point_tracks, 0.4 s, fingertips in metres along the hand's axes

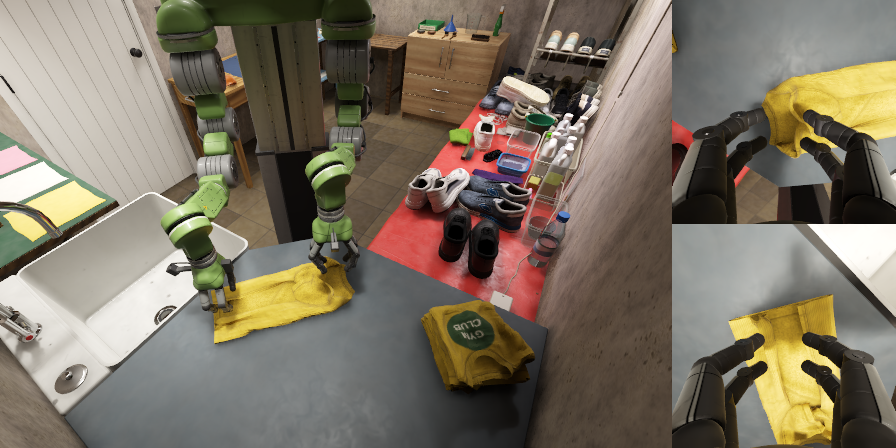R -285 186 814, 4 72 69, -10 -68 72, 41, tips 19 -29 147, 18 28 147, -18 28 147, -18 -28 147. L -2 98 813, 5 79 61, -100 8 -2, 41, tips 18 29 146, 18 -28 146, -18 -28 147, -18 28 147. Base. Camera 1621, -5 -72 -69
0: (207.4, 266.5, 0.732)
1: (220.5, 306.9, 0.792)
2: (224.3, 286.3, 0.836)
3 thumb: (0.019, -0.029, 0.147)
4 index: (0.018, 0.028, 0.147)
5 middle: (-0.018, 0.028, 0.147)
6 ring: (-0.018, -0.028, 0.147)
10: (331.1, 224.4, 0.741)
11: (322.0, 263.0, 0.813)
12: (346.0, 261.0, 0.814)
13 thumb: (0.018, 0.029, 0.146)
14 index: (0.018, -0.028, 0.146)
15 middle: (-0.018, -0.028, 0.147)
16 ring: (-0.018, 0.028, 0.147)
base: (0.000, 0.000, 0.000)

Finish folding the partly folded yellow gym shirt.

0: (209.5, 248.7, 0.707)
1: (221.9, 292.1, 0.767)
2: (228.0, 270.8, 0.813)
3 thumb: (0.019, -0.030, 0.147)
4 index: (0.018, 0.030, 0.147)
5 middle: (-0.018, 0.030, 0.147)
6 ring: (-0.018, -0.030, 0.147)
10: (353.6, 223.0, 0.707)
11: (341.2, 261.7, 0.784)
12: (367.6, 260.0, 0.784)
13 thumb: (0.018, 0.030, 0.146)
14 index: (0.018, -0.030, 0.146)
15 middle: (-0.018, -0.030, 0.147)
16 ring: (-0.018, 0.030, 0.147)
